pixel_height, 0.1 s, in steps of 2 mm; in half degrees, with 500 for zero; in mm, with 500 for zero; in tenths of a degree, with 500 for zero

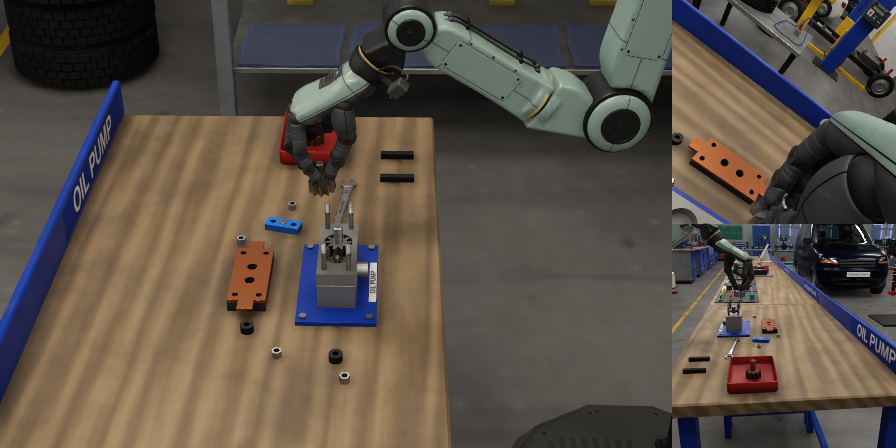R -34 857 1434, 0 100 0, -100 0 6, 3, tips 20 45 148, 31 66 150, 8 68 150, -13 51 67. Base. Camera 1859, -1 56 83, 100 2 0

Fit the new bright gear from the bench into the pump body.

R331185499499498499497t499508497i499497499m500494497r500500500 B500500500
